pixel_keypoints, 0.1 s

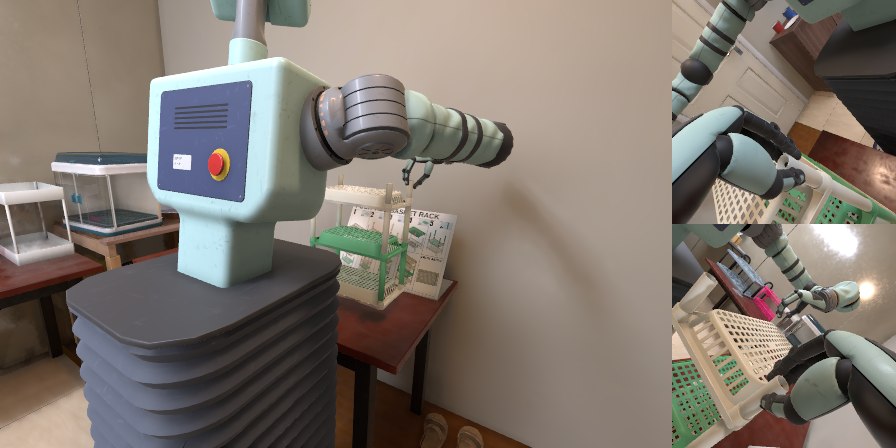R 221 -121 961, -42 87 26, -89 -44 5, 10, tips 14 26 104, 21 49 105, 6 48 105. L -66 -137 975, 2 99 14, -57 -10 81, 8, tips 12 -28 104, 21 -47 105, 4 -50 105. Base. Camera 1109, 2 -97 -24

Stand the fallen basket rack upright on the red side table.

R594381499577440499571435499t502521492i496486494m499491495 L476369499476431495480430503t501478491i497510496m500513493 B500503501
